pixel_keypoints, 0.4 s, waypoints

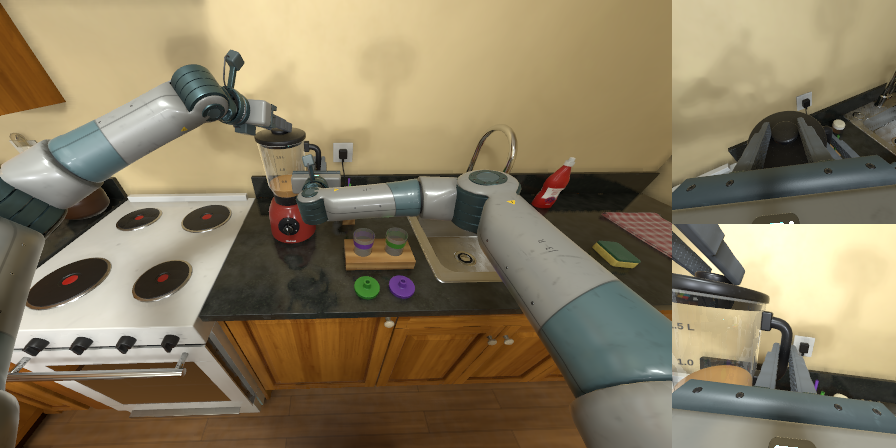R -55 -201 718, -2 -62 78, 100 -1 2, 17. L -163 -278 637, 29 -20 94, 95 20 -25, 50. Base. Head 0 38. Camera 564, 0 -79 -62

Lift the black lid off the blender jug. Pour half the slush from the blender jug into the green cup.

R480431500479405501485405500 L411324476449344482431341478
